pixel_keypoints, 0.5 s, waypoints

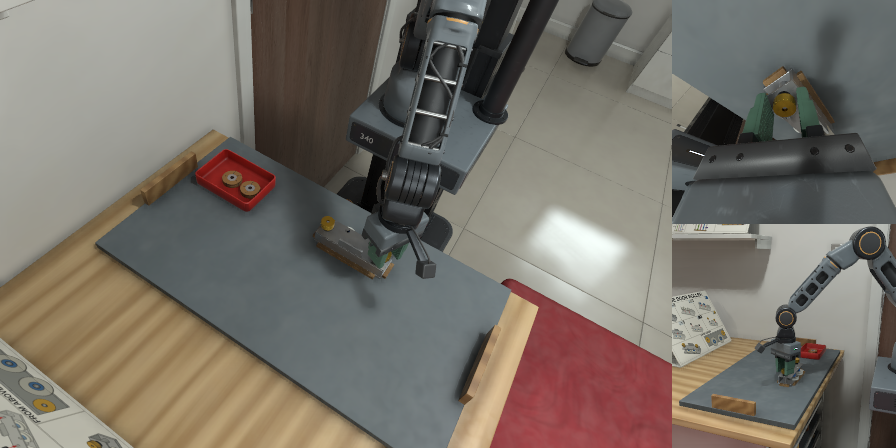R 91 52 805, -12 61 78, -84 36 -41, 31. Camera 726, 12 -61 -78

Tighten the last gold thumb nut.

R564478501544524506552558495
